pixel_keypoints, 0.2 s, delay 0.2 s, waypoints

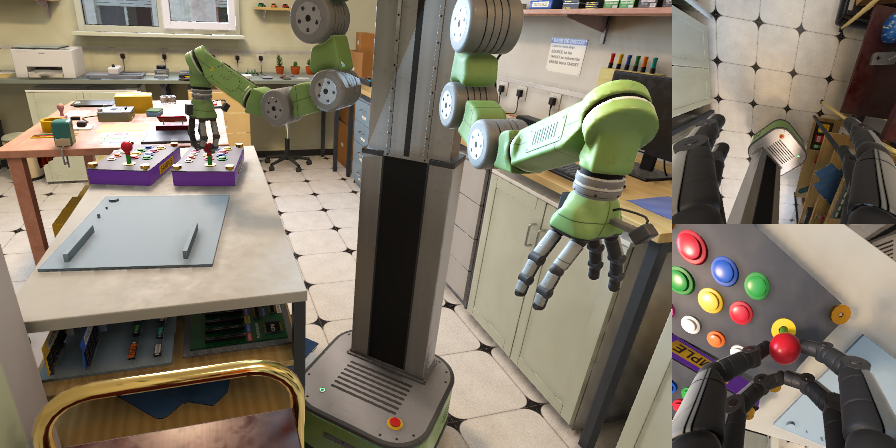R -415 -239 1424, -8 93 37, 68 32 -66, 26, tips 18 -19 145, 18 23 145, -18 4 140, -18 -5 140. L 352 94 687, -3 91 41, -93 12 -35, 126, tips 18 74 147, 18 -74 147, -18 -74 147, -18 74 147. Base. Camera 494, 3 -91 -41

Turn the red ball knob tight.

R366326503367381504367385506t501540475i500445461m500466473r500535472 L752482500694604500765579500 B500500500
